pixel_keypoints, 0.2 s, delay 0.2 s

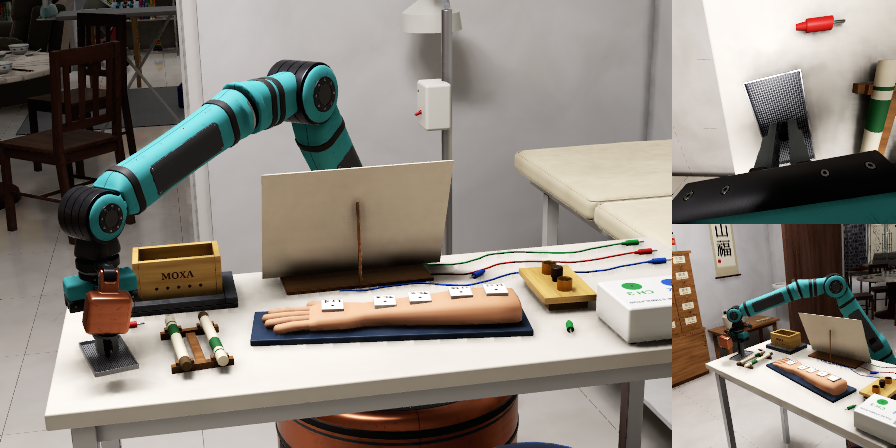R -377 198 1687, 4 96 29, 91 -15 38, 13. Camera 698, -3 -95 -30

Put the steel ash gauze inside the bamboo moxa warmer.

R264538499266643500278640498
